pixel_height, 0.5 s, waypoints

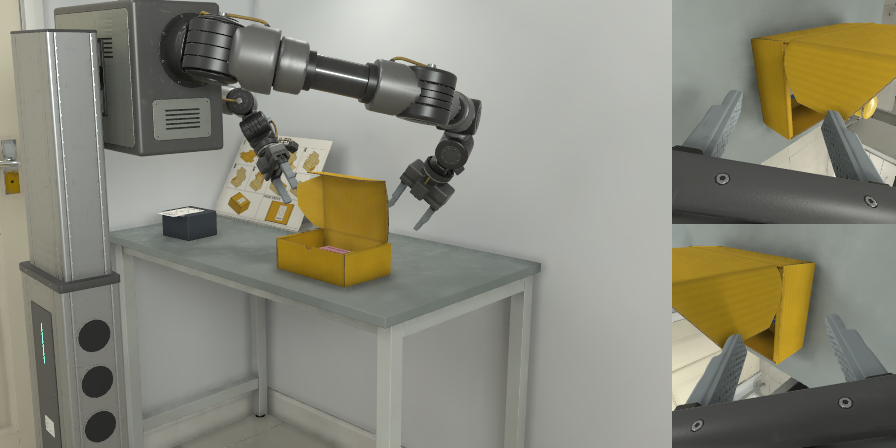R 159 355 1779, -45 77 45, 73 61 -31, 70. L -121 353 2062, 46 76 -45, 30 -61 -73, 70. Base. Camera 525, 0 21 98, 100 0 0

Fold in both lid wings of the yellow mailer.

R393205179537436462501 L305189181536563462501 B500500500
